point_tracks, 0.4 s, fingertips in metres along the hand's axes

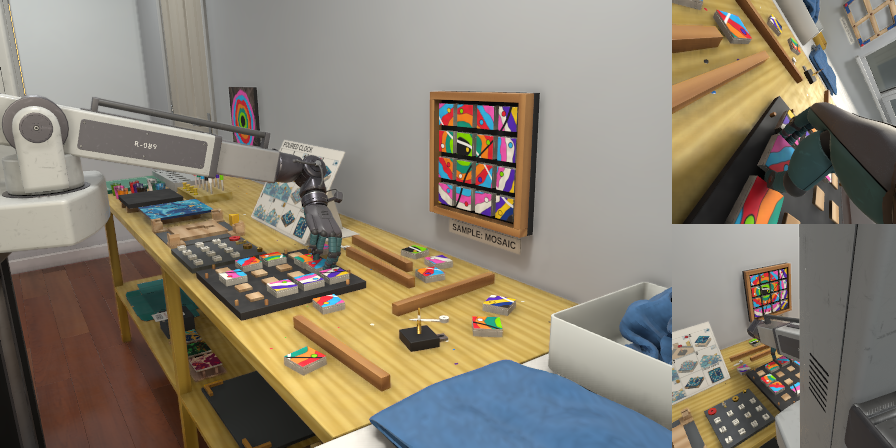R -29 92 1372, -16 97 15, 50 22 -84, 46, tips 15 14 122, 23 74 123, 6 75 123, -8 29 64, -17 31 57. Base. Camera 1289, -4 -96 -26
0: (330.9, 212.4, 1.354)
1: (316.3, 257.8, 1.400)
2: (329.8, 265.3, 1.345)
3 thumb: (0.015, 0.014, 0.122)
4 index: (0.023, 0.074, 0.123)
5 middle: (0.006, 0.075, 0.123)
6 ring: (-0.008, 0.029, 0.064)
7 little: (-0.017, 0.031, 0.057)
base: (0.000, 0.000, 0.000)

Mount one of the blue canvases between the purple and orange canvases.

0: (330.8, 211.5, 1.353)
1: (315.8, 256.7, 1.401)
2: (330.0, 264.6, 1.343)
3 thumb: (0.015, 0.012, 0.123)
4 index: (0.023, 0.077, 0.123)
5 middle: (0.006, 0.076, 0.123)
7 little: (-0.016, 0.031, 0.057)
